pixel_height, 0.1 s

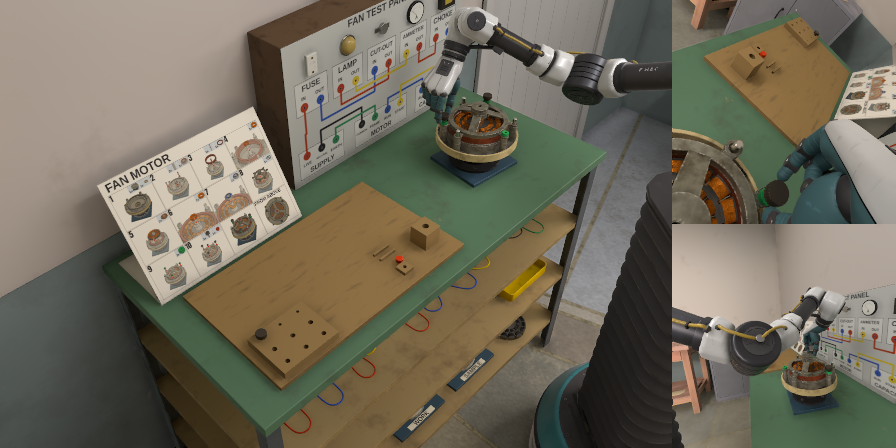R 229 940 1435, 0 100 0, -60 0 -80, 15, tips 15 26 124, 15 68 126, 7 44 67, -10 41 59, -22 41 53. Base. Camera 1098, -3 67 74, 100 4 0

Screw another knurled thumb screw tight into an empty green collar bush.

R444112161500500500501t500500500i500501500m500498504r500499504l500499503
